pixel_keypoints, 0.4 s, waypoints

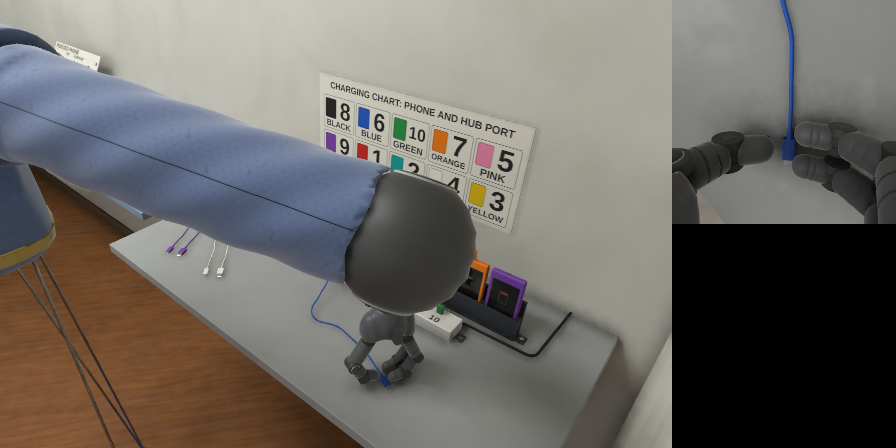R 92 309 997, -4 89 45, 93 -13 34, 15, tips 0 -20 159, 15 18 160, -15 18 160. Base. Camera 1661, 1 -84 -54

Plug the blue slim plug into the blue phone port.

R549659505537732506550727503t500500501i500500500m500499500 B500500500
